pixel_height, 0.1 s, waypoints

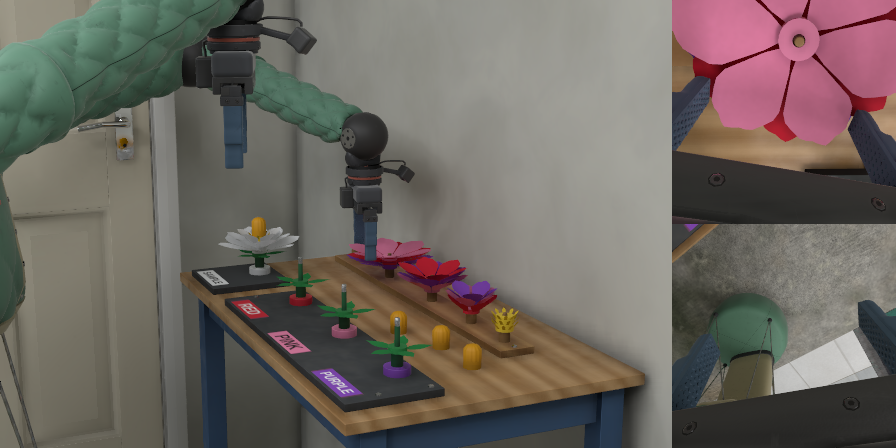R -122 203 1345, 0 100 0, 4 0 -100, 110. L 50 491 2043, 0 100 0, 15 0 -99, 110. Camera 565, 0 21 98, 100 1 0

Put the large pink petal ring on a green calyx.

R236149362 L364245074500499500480
